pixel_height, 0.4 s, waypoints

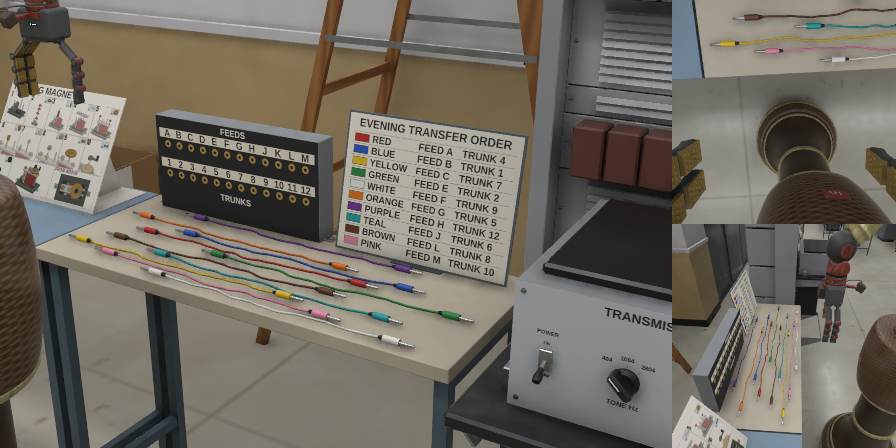R -557 425 1761, 1 100 -2, 84 -2 -54, 132. Base. Camera 803, 0 36 93, 100 1 0

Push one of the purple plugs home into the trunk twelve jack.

R046097380500499501500 B500500500
